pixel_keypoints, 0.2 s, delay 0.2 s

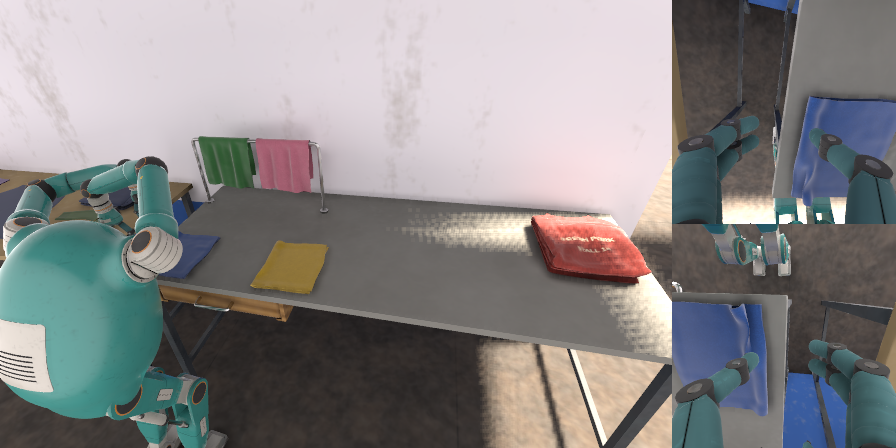R -827 70 1377, 17 83 54, -97 4 23, 55, tips 0 -37 145, 12 35 147, -12 35 147. L -789 -28 1524, 17 83 53, 97 -5 -23, 55, tips 0 37 145, 12 -35 147, -12 -35 146. Base. Camera 1683, -6 -83 -55

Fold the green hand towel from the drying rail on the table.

R276477490301514492283517490t500500500i500500500m500500500 L304444492327478493309482491t500500500i500500500m500500500
